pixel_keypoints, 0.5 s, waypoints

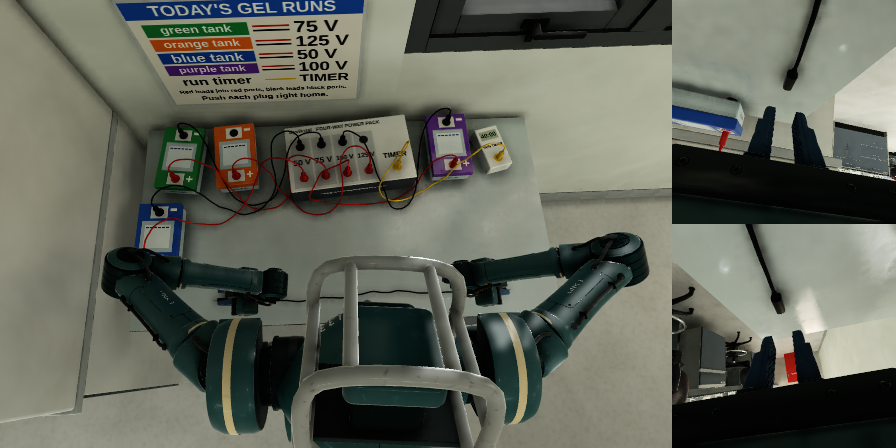R 432 161 1132, 70 20 69, -4 -95 32, 21. L -289 187 1123, -72 24 66, 5 95 -30, 21. Base. Camera 1193, 0 -30 -95

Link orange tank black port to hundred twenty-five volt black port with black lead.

R640589546662608543659584542 L415603545388623543390600542 B500500500
